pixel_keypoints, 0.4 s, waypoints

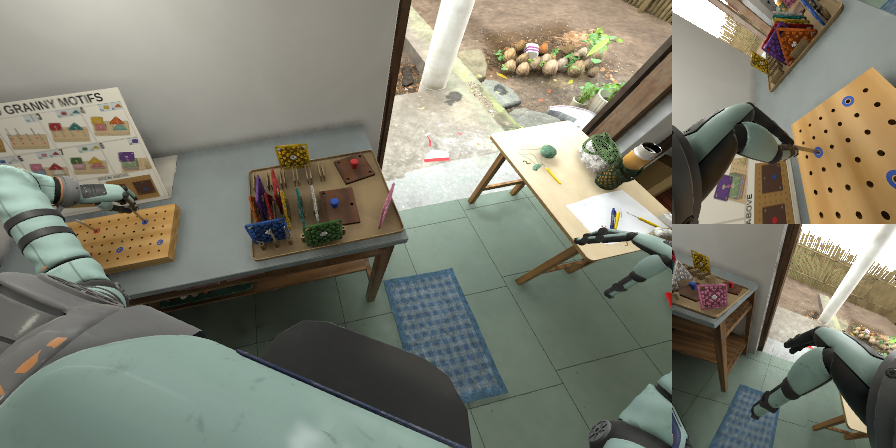R 462 73 458, -40 48 78, 0 -85 52, 81, tips 13 -10 103, 18 89 104, 3 90 105. L -521 -38 654, -9 37 93, -84 48 -27, 0, tips 13 -32 105, 14 -46 106, 6 -37 57. Base. Head 20 54. Camera 617, -3 -52 -85

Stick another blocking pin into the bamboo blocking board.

R854515499773602500743523500t500500500i500500500 L260446514292484511301478511t501494498i501507498m500500500 E497499
